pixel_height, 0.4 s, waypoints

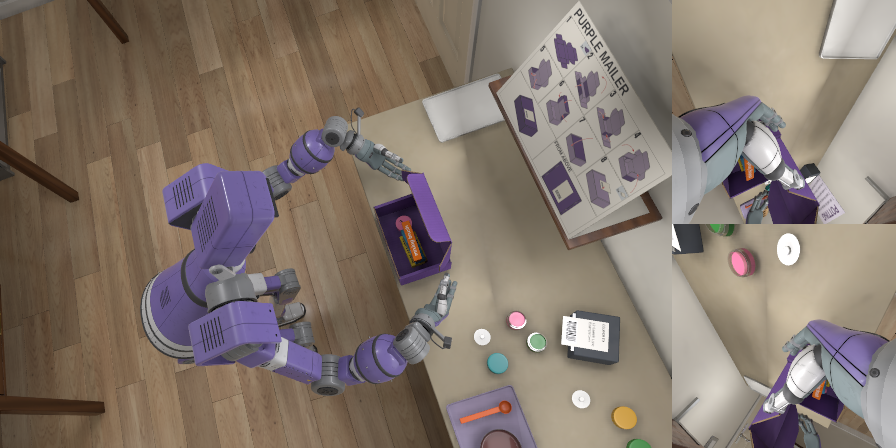R 80 1451 351, 38 -9 92, 19 98 1, 85, tips 15 -3 124, 20 95 127, 4 97 125, -13 98 122. L -30 1452 705, 84 -9 -54, -17 -98 -10, 84, tips 15 3 124, 21 -95 127, 4 -97 125, -12 -98 121. Base. Camera 1599, -15 93 34, 99 15 0

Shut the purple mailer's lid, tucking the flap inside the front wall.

R455267214499486503483t500512501i500499499m500496500r500497500 L409157212500515502496t500498500i500500498m500502500r500503500 B500500500
